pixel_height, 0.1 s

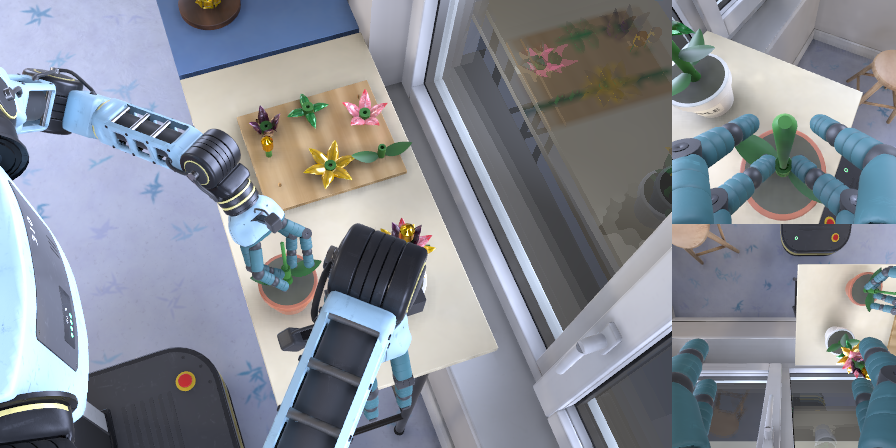R 36 808 233, 0 100 0, -32 0 95, 112, tips 19 -66 131, 19 66 131, -19 66 131, -19 -66 131. L -70 1124 451, 50 71 -50, -71 0 -71, 38, tips 19 27 131, 19 -27 131, -19 -13 130, -19 13 130. Base. Camera 1263, 0 90 43, 100 0 0

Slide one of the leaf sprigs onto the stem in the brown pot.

R366347456500500500500 L289271127500500500501t500500500i500500500m500508497r500492496 B500500500
